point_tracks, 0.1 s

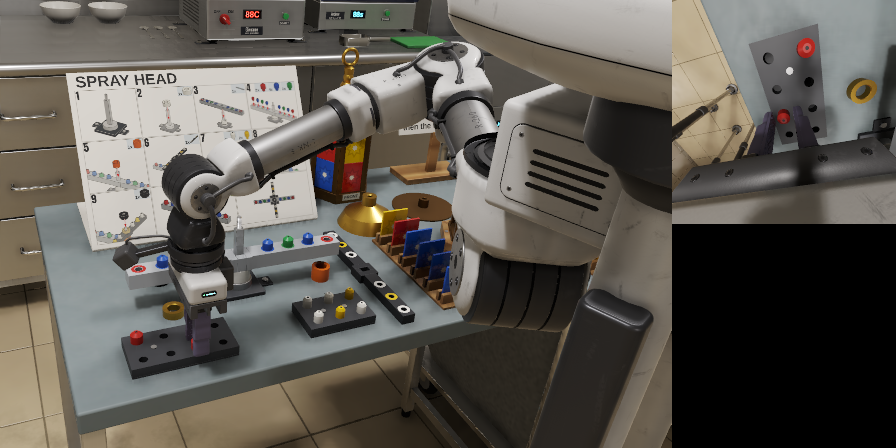R -186 154 884, -9 89 45, -44 -44 78, 26. Base. Camera 590, 9 -88 -46
0: (195.5, 261.1, 0.830)
1: (201.2, 348.1, 0.866)
2: (191.8, 328.1, 0.902)
base: (0.000, 0.000, 0.000)

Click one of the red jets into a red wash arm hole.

0: (195.7, 260.9, 0.830)
1: (198.6, 342.2, 0.876)
2: (194.5, 333.4, 0.892)
